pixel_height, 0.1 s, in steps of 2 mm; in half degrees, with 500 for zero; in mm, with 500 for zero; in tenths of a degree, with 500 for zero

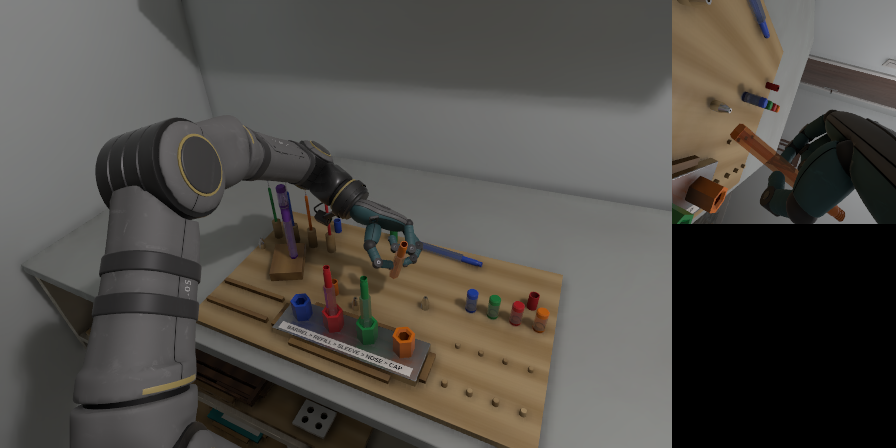R 57 437 471, 14 57 -81, 99 -2 15, 4, tips 15 26 90, 15 49 91, 5 37 54. Base. Camera 1354, -5 59 81, 100 9 0

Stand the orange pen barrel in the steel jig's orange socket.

R401288462469526498496t501505498i501497499m500500500 B500500500
